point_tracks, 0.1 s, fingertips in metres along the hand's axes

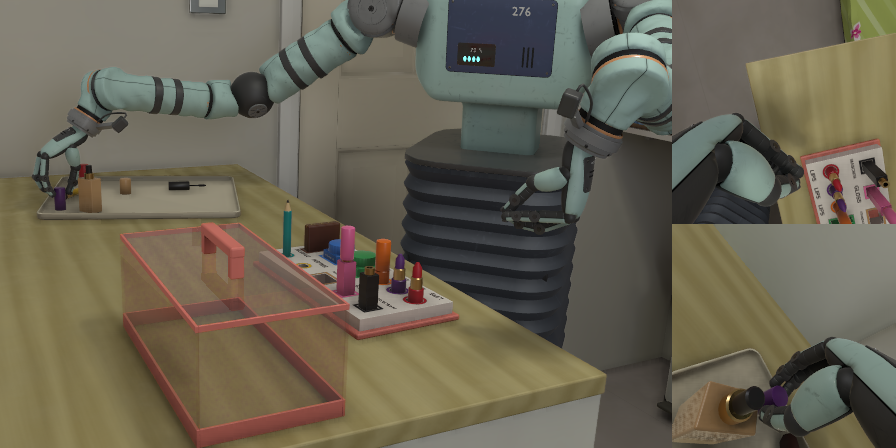R -502 -63 1465, -3 96 27, -85 12 -52, 17, tips 13 24 104, 20 54 105, 6 55 105. L 206 -11 947, -80 32 50, -39 -92 -4, 0, tips 10 -34 103, 18 -39 104, 3 -42 105. Base. Camera 1195, 4 -96 -27
0: (55.1, 123.0, 1.432)
1: (69.5, 187.6, 1.474)
2: (48.4, 189.5, 1.455)
3 thumb: (0.013, 0.024, 0.104)
4 index: (0.020, 0.054, 0.105)
5 middle: (0.006, 0.055, 0.105)
10: (609.7, 178.3, 0.886)
11: (507.0, 205.9, 0.946)
12: (513.5, 221.6, 0.947)
13 thumb: (0.010, -0.034, 0.103)
14 index: (0.018, -0.039, 0.104)
15 middle: (0.003, -0.042, 0.105)
base: (0.000, 0.000, 0.000)

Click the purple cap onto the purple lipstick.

0: (55.3, 123.5, 1.433)
1: (68.4, 188.2, 1.474)
2: (50.0, 189.9, 1.457)
3 thumb: (0.013, 0.029, 0.103)
4 index: (0.020, 0.053, 0.105)
5 middle: (0.006, 0.052, 0.105)
10: (609.9, 178.5, 0.886)
11: (507.1, 205.9, 0.946)
12: (513.6, 221.6, 0.947)
13 thumb: (0.011, -0.036, 0.103)
14 index: (0.019, -0.041, 0.104)
15 middle: (0.003, -0.041, 0.104)
